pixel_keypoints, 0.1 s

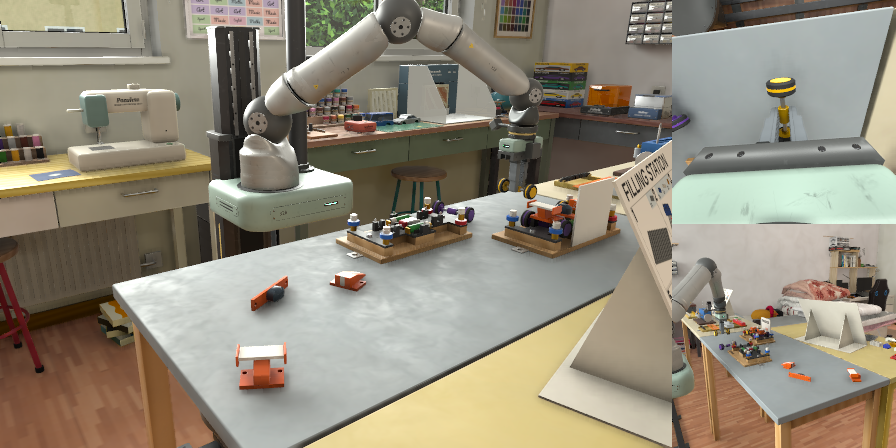R 451 -94 1321, 1 95 31, 82 -18 54, 13. Camera 373, 0 -95 -31

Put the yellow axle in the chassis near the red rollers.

R673364471665439475671437470
